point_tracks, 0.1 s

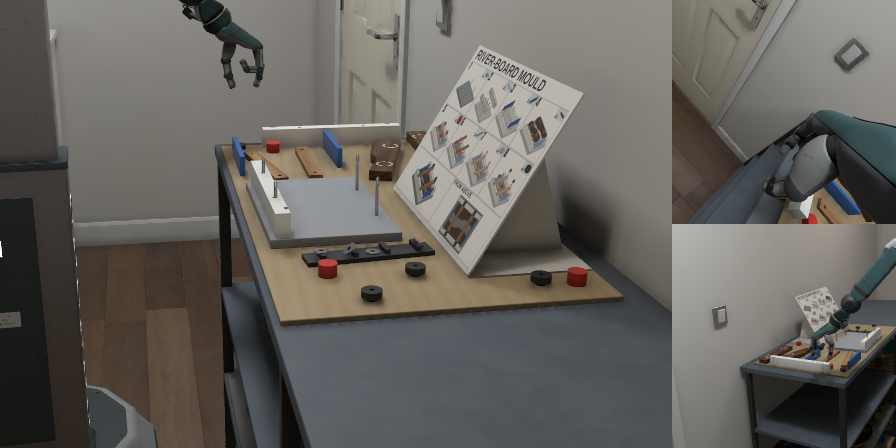R -203 -315 2095, -1 94 33, 94 -10 33, 24, tips 15 20 124, 15 74 126, 7 43 74. Base. Camera 1405, 2 -94 -34
0: (242.4, 25.8, 2.055)
1: (233.7, 81.3, 2.087)
2: (252.9, 80.2, 2.102)
3: (0.015, 0.020, 0.124)
4: (0.015, 0.074, 0.126)
5: (0.007, 0.043, 0.074)
base: (0.000, 0.000, 0.000)

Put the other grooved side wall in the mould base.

0: (242.5, 25.9, 2.054)
1: (233.8, 81.3, 2.087)
2: (253.0, 80.3, 2.102)
4: (0.015, 0.073, 0.126)
5: (0.006, 0.043, 0.074)
base: (0.022, 0.000, -0.042)
